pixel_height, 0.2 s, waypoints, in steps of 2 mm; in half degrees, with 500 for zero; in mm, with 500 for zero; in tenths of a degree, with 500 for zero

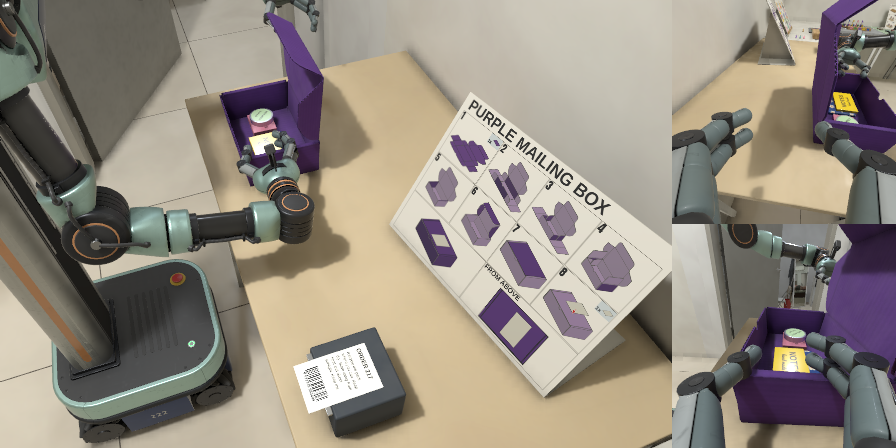R -154 734 843, -32 10 94, 93 -14 34, 45, tips 0 -32 145, 12 31 147, -12 30 147. L -97 673 1202, 43 37 -82, -89 0 -46, 65, tips 0 42 146, 12 -41 147, -12 -41 147. Base. Camera 1623, -1 76 65, 100 1 0

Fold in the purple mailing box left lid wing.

R263149438500500499502t500498500i500500500m500502500 L303032473497498498501t500500500i500500500 B499500500
